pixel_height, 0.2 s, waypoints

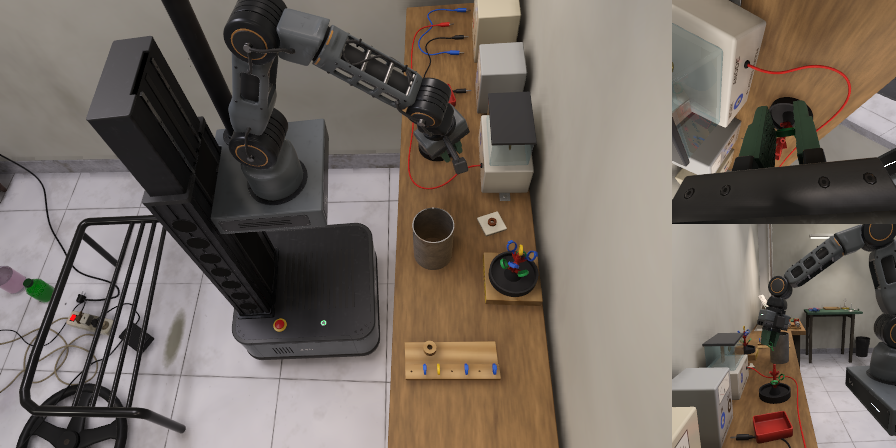R 112 892 716, 25 96 16, -85 29 -44, 21. Base. Camera 1028, -13 84 52, 99 15 0

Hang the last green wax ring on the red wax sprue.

R450136110502479500499 B500500500
